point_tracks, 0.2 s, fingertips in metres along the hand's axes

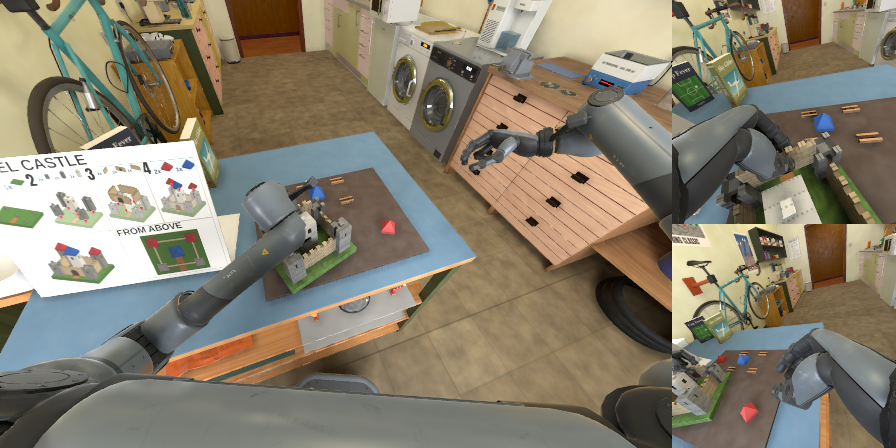R 351 -162 584, -75 56 34, -30 -75 59, 16, tips 17 30 123, 25 63 124, 6 63 125, -13 40 67. L -113 -41 626, 32 37 88, 61 63 -48, 4, tips 17 -35 124, 24 -55 125, 6 -55 124, -14 -43 56. Base. Head 3 52. Camera 591, 0 -62 -78
0: (516.8, 128.4, 0.544)
1: (474.1, 165.0, 0.573)
2: (465.1, 156.9, 0.595)
3 thumb: (0.017, 0.030, 0.123)
4 index: (0.025, 0.063, 0.124)
5 middle: (0.006, 0.063, 0.125)
6 ring: (-0.013, 0.040, 0.067)
10: (270.2, 186.5, 0.521)
11: (296.9, 210.9, 0.620)
12: (292.5, 205.8, 0.632)
13 thumb: (0.017, -0.035, 0.124)
14 index: (0.024, -0.055, 0.125)
15 middle: (0.006, -0.055, 0.124)
16 ring: (-0.014, -0.043, 0.056)
base: (0.000, 0.000, 0.000)
head: (0.058, 0.900)

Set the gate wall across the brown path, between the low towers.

0: (516.6, 128.4, 0.544)
1: (474.0, 165.0, 0.574)
2: (465.0, 156.9, 0.595)
6 ring: (-0.013, 0.041, 0.066)
10: (268.2, 187.3, 0.541)
11: (296.8, 213.4, 0.631)
12: (293.6, 209.6, 0.643)
13 thumb: (0.018, -0.043, 0.122)
14 index: (0.024, -0.049, 0.123)
15 middle: (0.006, -0.052, 0.123)
